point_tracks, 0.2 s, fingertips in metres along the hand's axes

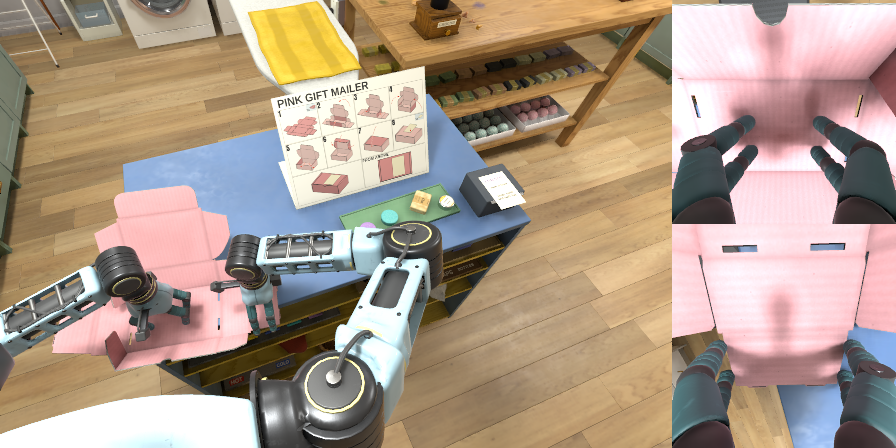R -172 184 856, -2 55 83, -17 -82 54, 112, tips 19 -67 131, 19 69 129, -19 68 129, -19 -65 131. L -377 205 813, -2 55 83, -99 13 -11, 59, tips 19 38 131, 19 -38 132, -19 -38 131, -19 38 131. Base. Camera 1627, 2 -56 -83
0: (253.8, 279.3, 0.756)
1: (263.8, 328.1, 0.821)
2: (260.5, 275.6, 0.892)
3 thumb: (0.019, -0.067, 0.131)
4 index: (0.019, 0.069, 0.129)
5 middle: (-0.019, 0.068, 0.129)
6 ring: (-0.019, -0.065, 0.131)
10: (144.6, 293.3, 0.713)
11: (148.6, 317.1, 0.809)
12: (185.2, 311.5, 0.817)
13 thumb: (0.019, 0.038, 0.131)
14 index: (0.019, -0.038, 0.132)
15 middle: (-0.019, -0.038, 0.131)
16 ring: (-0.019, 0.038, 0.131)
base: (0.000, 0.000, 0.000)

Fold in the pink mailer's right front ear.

0: (260.8, 282.9, 0.755)
1: (270.6, 330.3, 0.820)
2: (266.6, 280.5, 0.888)
3 thumb: (0.018, -0.062, 0.132)
4 index: (0.019, 0.058, 0.133)
5 middle: (-0.019, 0.060, 0.132)
6 ring: (-0.019, -0.058, 0.133)
10: (143.5, 294.8, 0.712)
11: (147.6, 318.8, 0.807)
12: (184.5, 312.7, 0.816)
13 thumb: (0.019, 0.037, 0.131)
16 ring: (-0.019, 0.038, 0.130)
